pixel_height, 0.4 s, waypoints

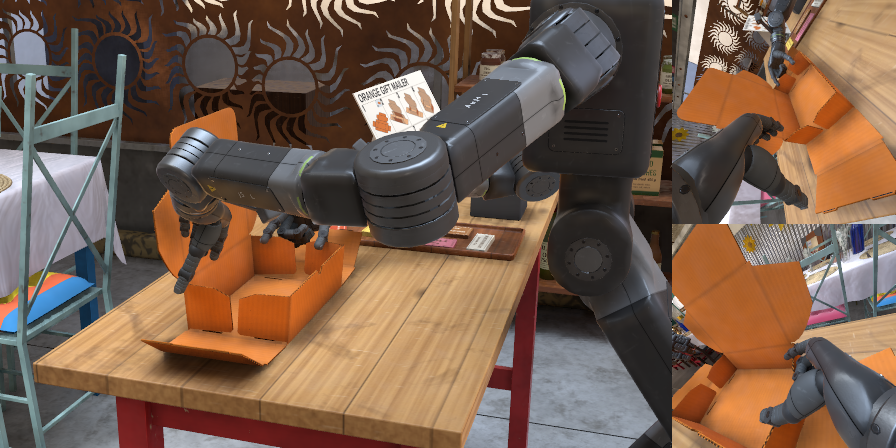R -75 499 1536, -29 45 -84, -95 -1 32, 58, tips 19 -3 124, 17 97 126, 6 43 73, -10 41 65, -22 39 59. L -195 436 1226, -32 93 16, -23 9 -97, 96, tips 15 12 123, 21 -105 124, 4 -105 125, -13 -104 122, -28 -99 105. Base. Camera 574, 0 29 96, 100 0 0

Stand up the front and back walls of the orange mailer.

R293244069500500499499t496501500i498498500m500500499r500500499l501500499 L197296117507486483471t500482501i500520501m500520500r500517500l500515504 B500500500
